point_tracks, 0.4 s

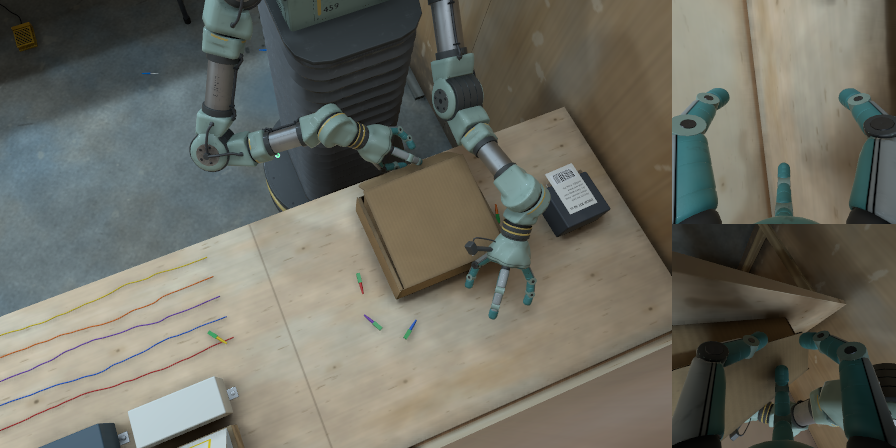R 180 -164 1290, 81 22 54, 54 -62 -56, 44, tips 0 -30 147, 25 14 146, -29 13 147. L 355 163 1163, -14 93 35, -62 -36 70, 133, tips 0 74 147, 65 -37 147, -64 -37 147. Base. Camera 1243, 0 -34 -94
0: (370.5, 140.8, 1.225)
1: (400.7, 164.8, 1.308)
2: (416.9, 146.6, 1.272)
3: (0.000, -0.030, 0.147)
4: (0.025, 0.014, 0.146)
5: (-0.029, 0.013, 0.147)
10: (509.8, 247.5, 1.120)
11: (468.2, 281.8, 1.216)
12: (526.0, 313.5, 1.109)
13: (0.000, 0.074, 0.147)
14: (0.065, -0.037, 0.147)
15: (-0.064, -0.037, 0.147)
base: (0.000, 0.000, 0.000)

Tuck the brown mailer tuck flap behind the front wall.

0: (373.8, 138.5, 1.178)
1: (408.5, 162.4, 1.252)
2: (422.8, 145.0, 1.218)
3: (0.000, -0.024, 0.145)
4: (0.020, 0.011, 0.144)
5: (-0.022, 0.012, 0.145)
10: (508.9, 247.1, 1.122)
11: (467.1, 281.1, 1.219)
12: (525.4, 313.3, 1.111)
13: (0.000, 0.077, 0.145)
15: (-0.065, -0.038, 0.147)
